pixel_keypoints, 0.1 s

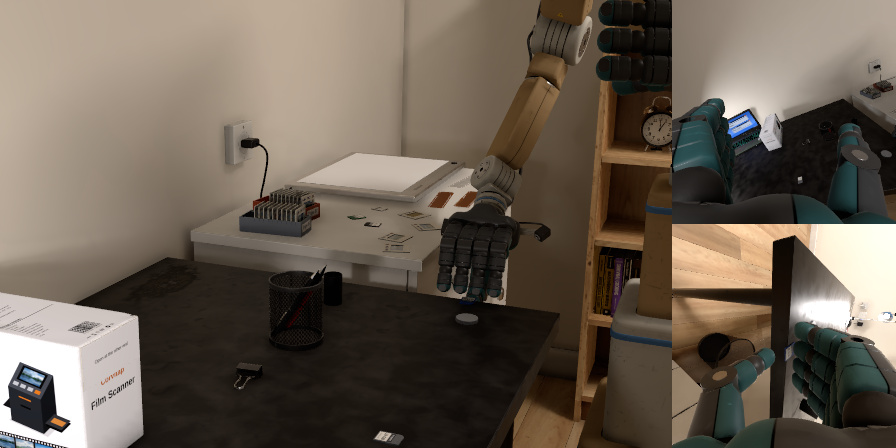R 231 115 1580, -27 74 -61, -17 -66 -73, 26, tips 0 -27 180, 43 25 184, 14 25 184, -14 25 184, -43 25 184. L 316 -181 995, -93 -3 36, 35 15 92, 156, tips 0 97 180, 43 -93 183, 14 -93 183, -14 -93 183, -43 -93 183. Camera 1282, 0 -96 -27

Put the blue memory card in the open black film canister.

R645522499635614500632587498t500497500i500502500m500502500r500502500l500502500 L886243500793285500784207500
